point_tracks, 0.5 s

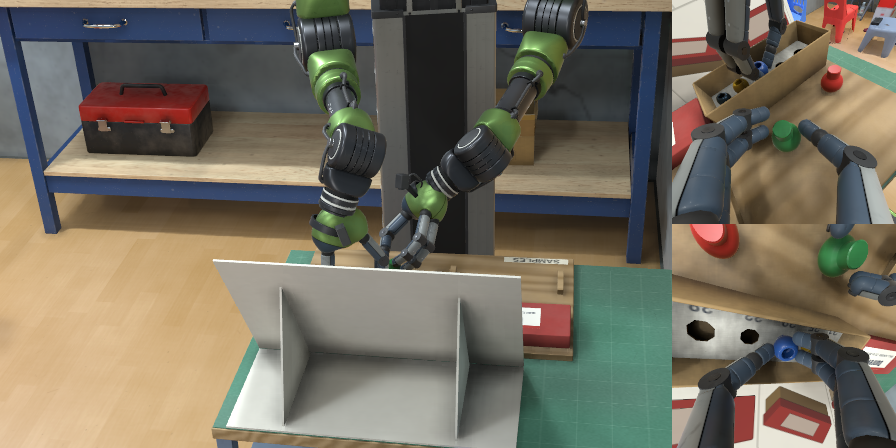R 45 106 1821, 35 86 37, 92 -39 4, 20, tips 0 -18 145, 12 18 146, -12 19 146. L 99 60 1906, -49 84 -24, -59 -12 80, 31, tips 0 25 145, 12 -24 146, -12 -24 147. Base. Camera 1074, -7 -86 -50
0: (337.0, 224.4, 1.777)
1: (351.4, 292.7, 1.820)
2: (373.8, 283.2, 1.822)
3: (0.000, -0.018, 0.145)
4: (0.012, 0.018, 0.146)
5: (-0.012, 0.019, 0.146)
10: (426.0, 199.6, 1.935)
11: (383.6, 256.4, 1.927)
12: (402.6, 260.7, 1.886)
13: (0.000, 0.025, 0.145)
14: (0.012, -0.024, 0.146)
15: (-0.012, -0.024, 0.147)
base: (0.000, 0.000, 0.000)

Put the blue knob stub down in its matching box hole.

0: (337.1, 224.8, 1.777)
1: (351.6, 293.0, 1.820)
2: (373.9, 283.5, 1.822)
3: (0.000, -0.020, 0.145)
10: (425.6, 199.6, 1.935)
11: (384.4, 256.7, 1.925)
12: (401.4, 260.4, 1.888)
13: (0.000, 0.021, 0.144)
14: (0.012, -0.021, 0.146)
15: (-0.012, -0.020, 0.146)
